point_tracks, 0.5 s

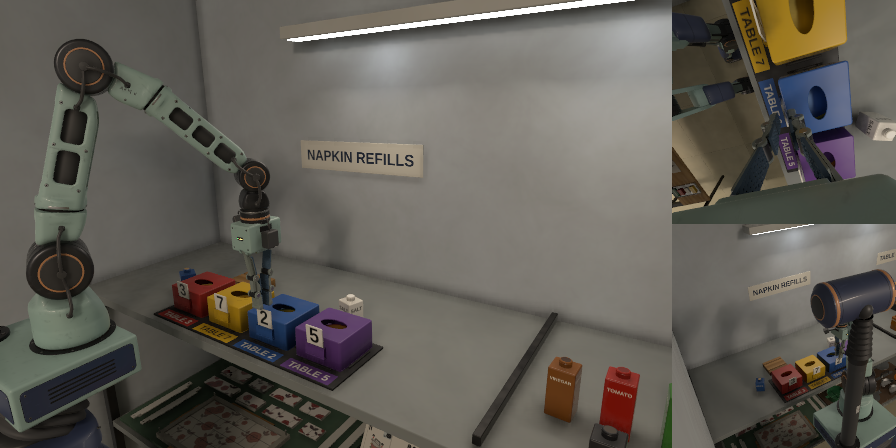R -167 167 1064, 4 96 26, 59 -23 77, 16. Base. Camera 562, -3 -96 -27
0: (256.7, 246.3, 1.032)
1: (255.2, 299.7, 1.050)
2: (266.6, 294.1, 1.078)
base: (0.000, 0.000, 0.000)

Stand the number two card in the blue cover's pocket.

0: (251.1, 210.7, 1.004)
1: (241.4, 269.6, 1.004)
2: (268.9, 258.2, 1.068)
